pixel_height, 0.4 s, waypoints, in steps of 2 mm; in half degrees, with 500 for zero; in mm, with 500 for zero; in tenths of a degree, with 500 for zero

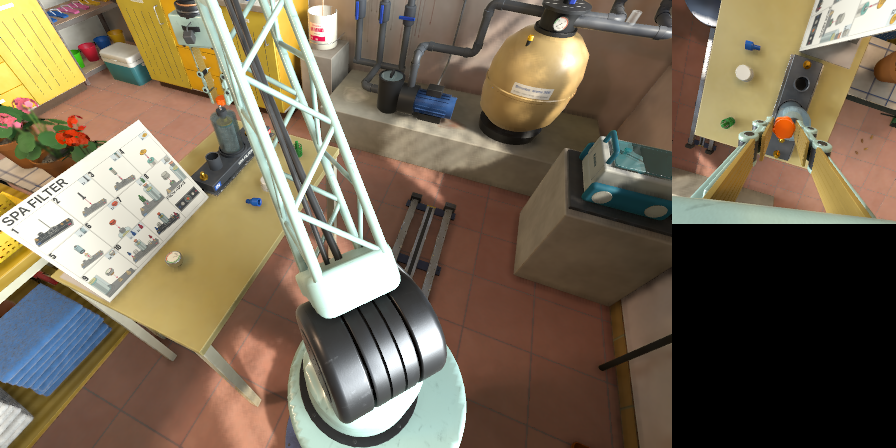R -375 552 979, 1 100 -1, -97 2 23, 40. Base. Camera 1623, 0 78 63, 100 0 0

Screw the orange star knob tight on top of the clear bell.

R215094531501489501491 B500500500
